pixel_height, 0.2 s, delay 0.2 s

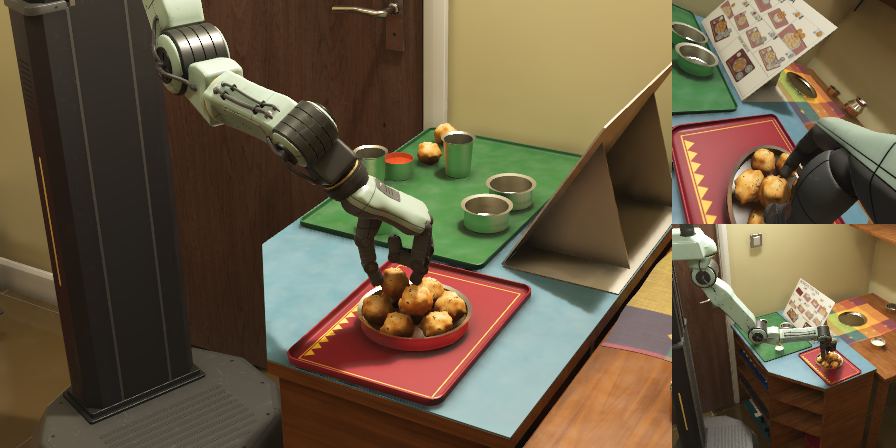R 62 781 1416, 0 100 0, 100 0 2, 22, tips 20 27 149, 20 83 150, 9 53 82, -13 50 73. Camera 861, -2 44 90, 100 3 0

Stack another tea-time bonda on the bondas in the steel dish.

R398254107500500500515t500490500i500511500m499500506r500499505
